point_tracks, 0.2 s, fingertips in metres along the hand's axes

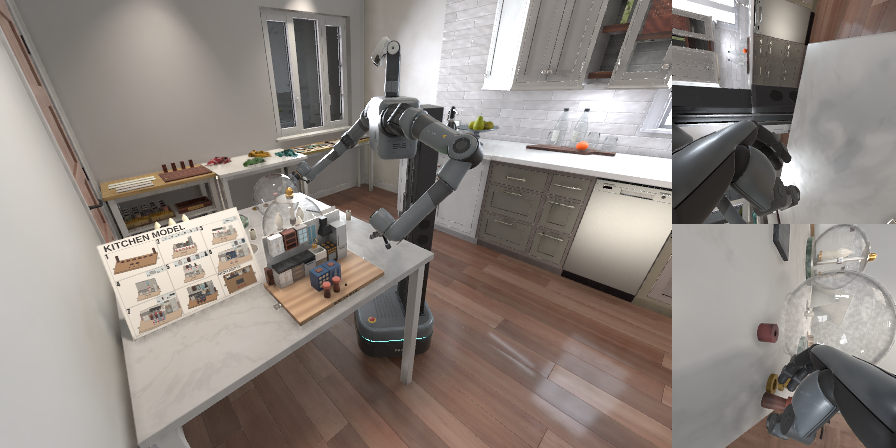R -346 -190 1788, -73 59 34, -4 45 -89, 42, tips 17 18 123, 26 76 124, 6 76 125, -13 40 67. L 172 47 1187, -40 39 83, -79 31 -53, 32, tips 17 -22 124, 26 -71 125, 6 -71 125, -13 -40 66. Base. Camera 1524, -5 -89 -45
0: (293.6, 181.2, 1.747)
1: (281.8, 191.5, 1.815)
2: (279.7, 195.0, 1.760)
3 thumb: (0.017, 0.018, 0.123)
4 index: (0.026, 0.076, 0.124)
5 middle: (0.006, 0.076, 0.125)
6 ring: (-0.013, 0.040, 0.067)
10: (391.5, 222.9, 1.088)
11: (371.0, 236.1, 1.174)
12: (379.8, 232.0, 1.201)
13 thumb: (0.017, -0.022, 0.124)
14 index: (0.026, -0.071, 0.125)
15 middle: (0.006, -0.071, 0.125)
16 ring: (-0.013, -0.040, 0.066)
base: (0.000, 0.000, 0.000)

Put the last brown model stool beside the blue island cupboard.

0: (293.1, 181.5, 1.746)
1: (281.2, 191.8, 1.814)
2: (279.2, 195.3, 1.759)
3 thumb: (0.017, 0.017, 0.123)
5 middle: (0.006, 0.076, 0.124)
10: (391.5, 222.9, 1.088)
11: (371.0, 236.1, 1.174)
12: (379.9, 232.0, 1.201)
13 thumb: (0.016, -0.022, 0.124)
14 index: (0.026, -0.070, 0.125)
15 middle: (0.006, -0.072, 0.125)
16 ring: (-0.013, -0.040, 0.067)
